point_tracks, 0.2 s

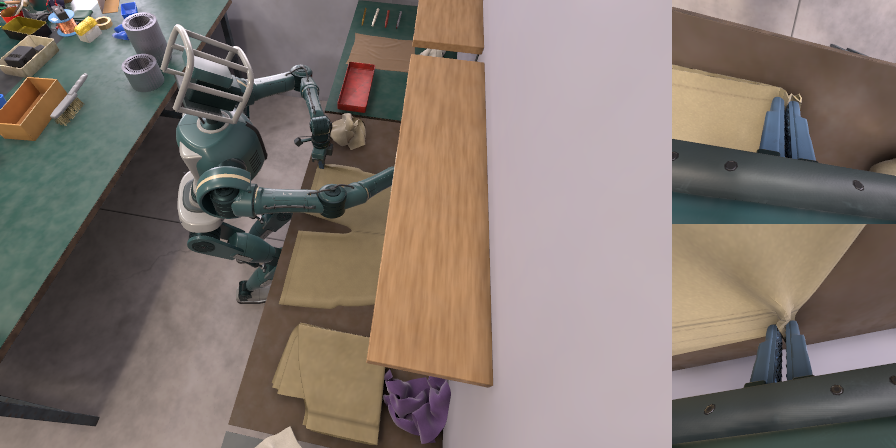R 352 -78 1378, 56 52 64, 19 -84 51, 6. L -57 -238 1481, 0 52 85, 20 -84 51, 3. Base. Camera 1929, 0 -53 -85
0: (415.6, 183.1, 1.301)
1: (429.0, 204.9, 1.371)
2: (429.4, 199.2, 1.385)
10: (319.9, 142.6, 1.379)
11: (321.5, 161.6, 1.487)
12: (320.3, 165.9, 1.475)
base: (0.000, 0.000, 0.000)

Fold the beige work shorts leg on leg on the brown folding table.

0: (415.6, 184.5, 1.304)
1: (428.9, 206.2, 1.374)
2: (429.3, 200.7, 1.387)
10: (320.0, 142.7, 1.379)
11: (321.5, 162.0, 1.487)
12: (320.5, 165.8, 1.476)
